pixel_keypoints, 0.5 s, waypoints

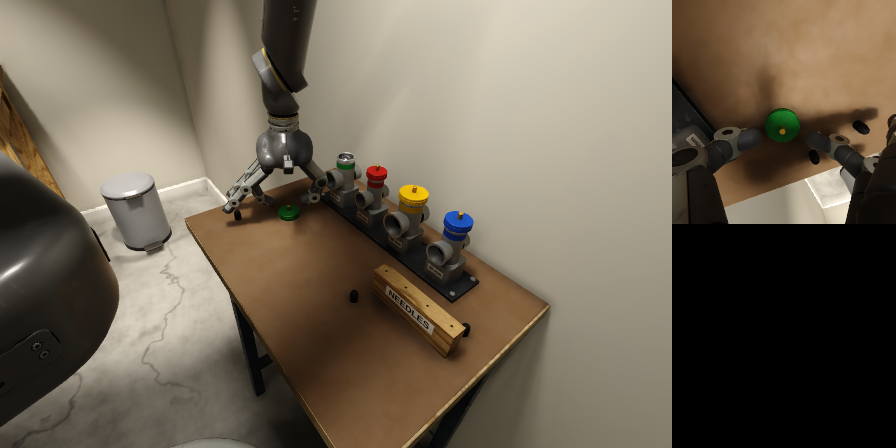R -109 -49 752, -5 79 61, -99 5 -14, 52, tips 0 -39 161, 30 124 157, 0 37 163, -30 123 158. Camera 458, 3 -79 -61

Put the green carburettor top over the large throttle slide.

R450408519469477518434479517t500500500i500500501m500500500r500502498
